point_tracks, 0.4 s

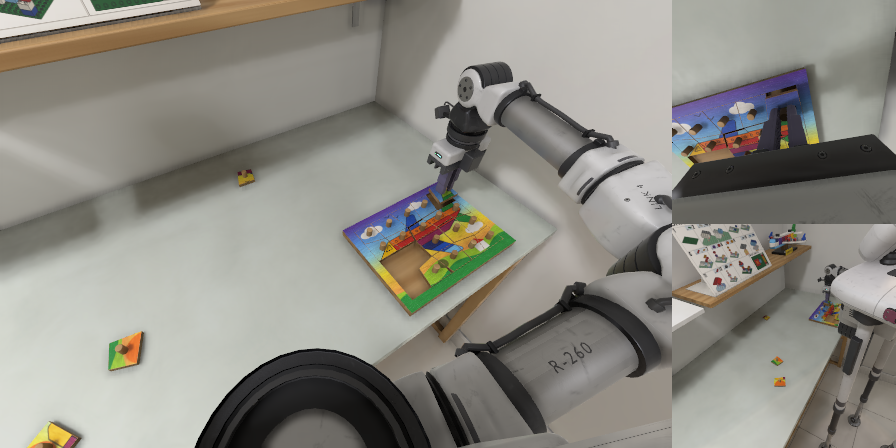R 242 -84 654, 0 63 77, 87 -39 32, 11. Base. Camera 506, 0 -63 -77
0: (461.7, 139.1, 0.561)
1: (438.5, 187.6, 0.649)
2: (448.9, 182.9, 0.659)
base: (0.000, 0.000, 0.000)

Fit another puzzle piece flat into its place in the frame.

0: (458.8, 146.4, 0.574)
1: (438.2, 192.2, 0.663)
2: (444.9, 189.1, 0.670)
